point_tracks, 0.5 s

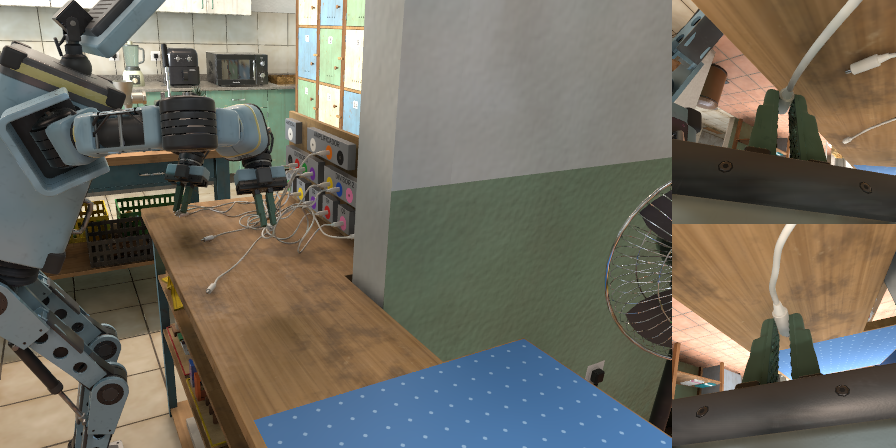R -154 -7 1207, 20 96 -18, 92 -12 38, 11. L -433 -44 1479, -14 96 -24, 98 10 -18, 11. Base. Camera 568, 3 -94 -35
0: (257.8, 169.8, 1.228)
1: (260.5, 220.6, 1.201)
2: (273.8, 218.9, 1.213)
10: (188.3, 166.9, 1.508)
11: (184.5, 207.7, 1.476)
12: (174.2, 206.7, 1.482)
base: (0.000, 0.000, 0.000)

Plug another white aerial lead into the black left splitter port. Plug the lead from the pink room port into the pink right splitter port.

0: (256.6, 145.7, 1.228)
1: (269.6, 194.6, 1.208)
2: (277.0, 193.1, 1.220)
10: (188.1, 157.1, 1.535)
11: (191.8, 196.7, 1.507)
12: (184.4, 196.9, 1.504)
